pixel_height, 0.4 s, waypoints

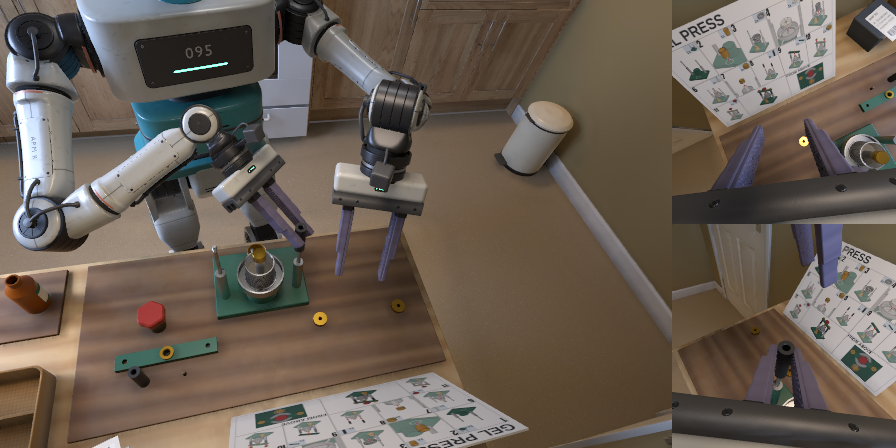R 10 627 418, 69 59 -42, -52 0 -85, 20. L 109 561 318, -4 90 -43, -100 0 8, 58. Base. Camera 860, 10 81 58, 99 -12 0

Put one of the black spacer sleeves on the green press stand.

R299249182500500500494 L360267299 B500500500
